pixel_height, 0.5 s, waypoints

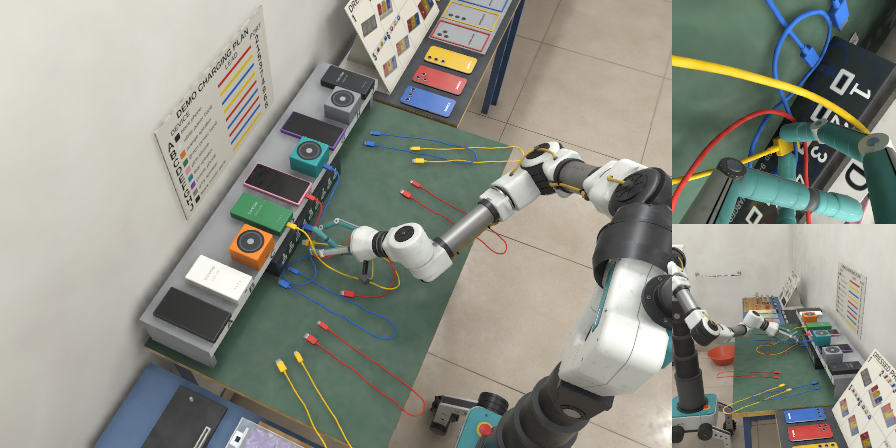R -71 1349 837, -76 55 36, -50 -84 23, 39, tips 0 53 154, 11 -4 199, -9 8 200. Base. Camera 1385, -1 83 55, 100 1 0

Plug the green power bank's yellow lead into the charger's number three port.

R320244037493500485485t500500500i488502497m512493495 B500500500
